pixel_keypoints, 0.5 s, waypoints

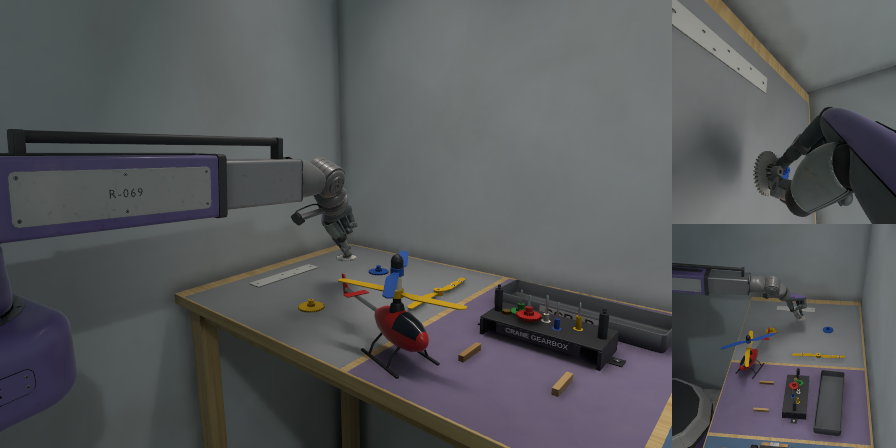R 24 62 1131, 43 85 29, -24 -20 95, 0, tips 15 39 121, 16 62 122, 6 34 78, -8 30 70, -17 31 62. Base. Camera 399, -3 -98 -22

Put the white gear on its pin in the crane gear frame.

R531471429555546420554541422t501505498i501496499m500500500r500500499l501500501 B500500500
